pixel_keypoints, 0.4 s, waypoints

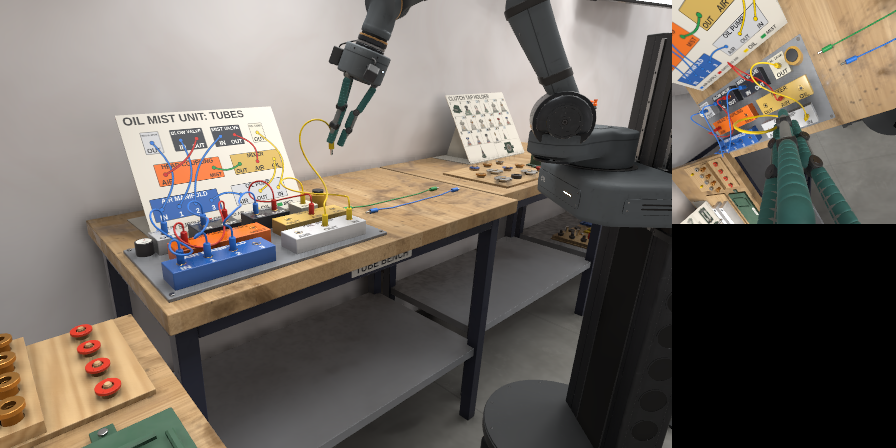R -1 -194 997, -36 87 35, 57 -9 82, 15. Base. Camera 1184, 0 -94 -33

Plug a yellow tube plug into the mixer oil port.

R519354564499425565503424552 B500500500
